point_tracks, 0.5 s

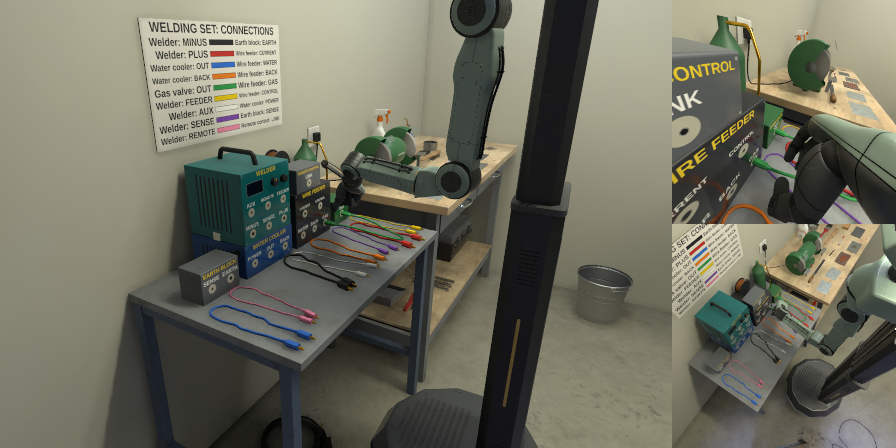R 8 -56 1656, -39 77 50, 44 -32 84, 15, tips 22 33 129, 23 80 130, 8 52 90, -13 49 79. Base. Camera 1480, 0 -93 -37
0: (350.6, 180.3, 1.596)
1: (335.1, 208.9, 1.642)
2: (339.4, 206.1, 1.671)
3: (0.022, 0.033, 0.129)
4: (0.023, 0.080, 0.130)
5: (0.008, 0.052, 0.090)
6: (-0.013, 0.049, 0.079)
base: (0.000, 0.000, 0.000)

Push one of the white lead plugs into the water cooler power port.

0: (353.4, 175.1, 1.574)
1: (338.3, 206.5, 1.597)
2: (338.4, 203.3, 1.630)
3: (0.022, 0.032, 0.129)
4: (0.023, 0.080, 0.131)
